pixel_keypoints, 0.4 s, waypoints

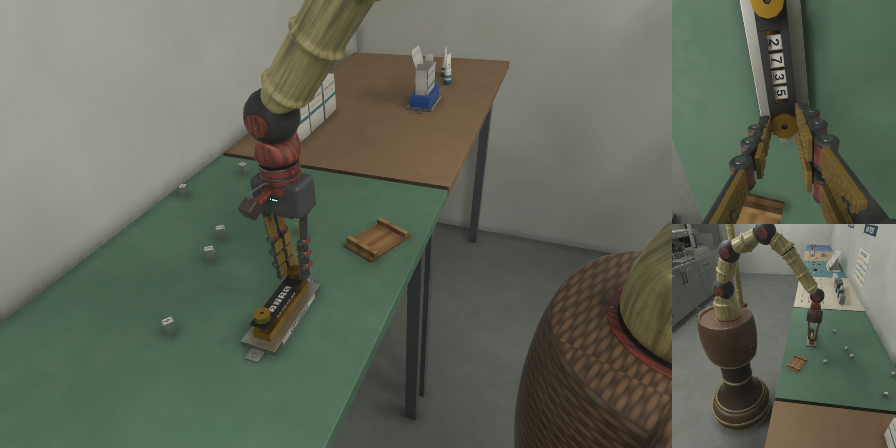R -72 73 875, 7 83 56, -88 -22 43, 25. Base. Camera 618, -7 -82 -57

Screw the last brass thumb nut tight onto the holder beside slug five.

R449475500458570496456553504 B500500500
